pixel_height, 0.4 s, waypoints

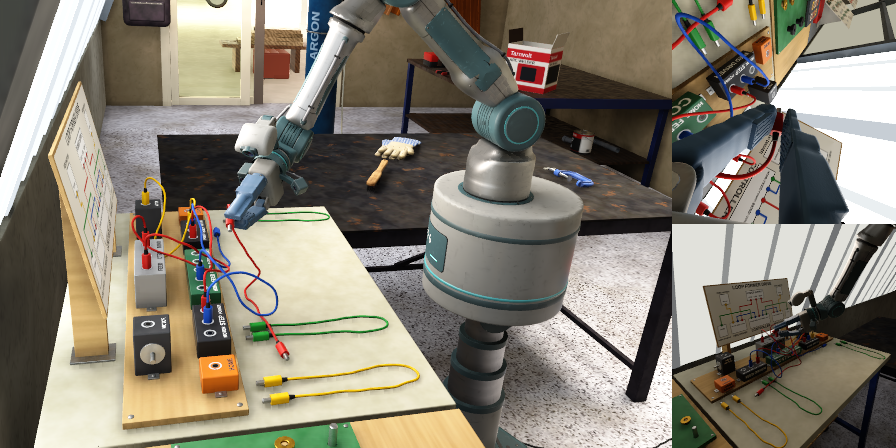R -149 456 1109, -32 34 -88, -15 -94 -31, 11. Base. Camera 655, 3 38 92, 100 -7 0

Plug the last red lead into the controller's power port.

R222200209524459543489 B500500500
